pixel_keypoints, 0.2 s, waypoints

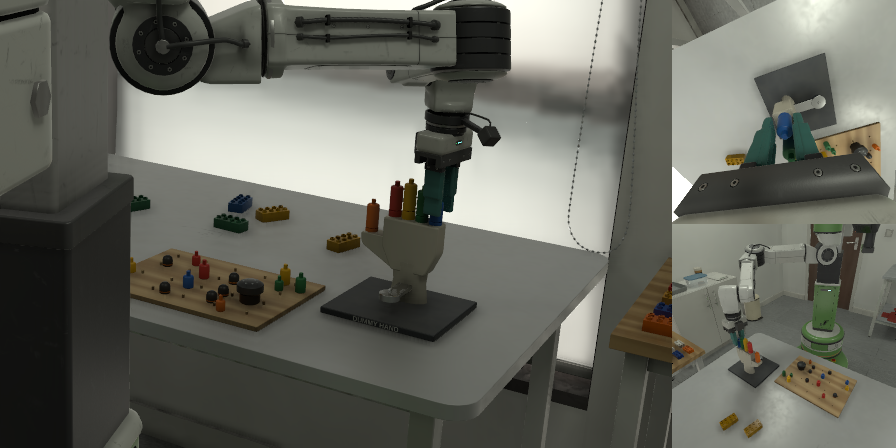R 164 -29 1728, -6 95 29, -60 20 -78, 26. Base. Camera 651, 6 -95 -29

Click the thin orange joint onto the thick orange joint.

R609348497609454498594462498 B500500500
